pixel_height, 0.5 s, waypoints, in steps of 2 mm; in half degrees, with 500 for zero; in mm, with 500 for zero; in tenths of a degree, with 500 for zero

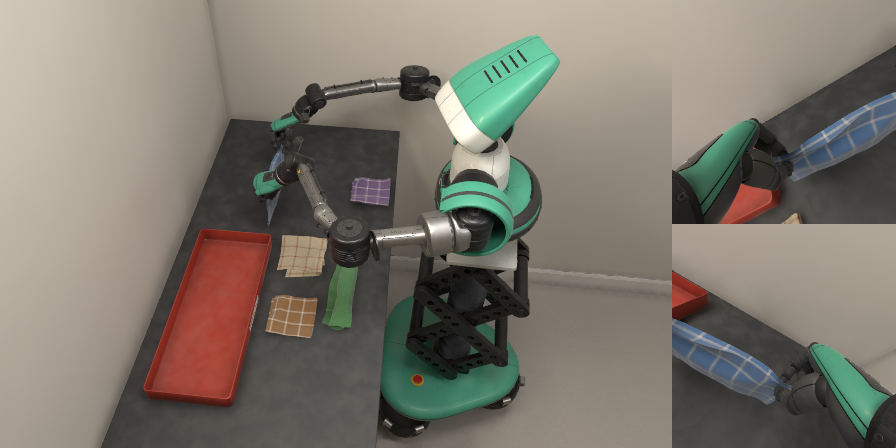R -181 1247 1477, -6 98 -17, -99 -4 12, 0, tips 16 39 123, 17 55 124, 7 45 63, -10 43 56, -22 42 51. L -207 1245 1259, -2 98 17, 99 4 -12, 0, tips 16 -40 123, 17 -55 124, 6 -45 63, -10 -43 56, -22 -42 51. Base. Camera 2229, 0 74 68, 100 0 0

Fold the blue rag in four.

R288158472502500514500t500509497i502490496m500499501r500500500l501499501 L276204473502500514500t501489496i502510496m500500500r500501500l500500500 B500500500
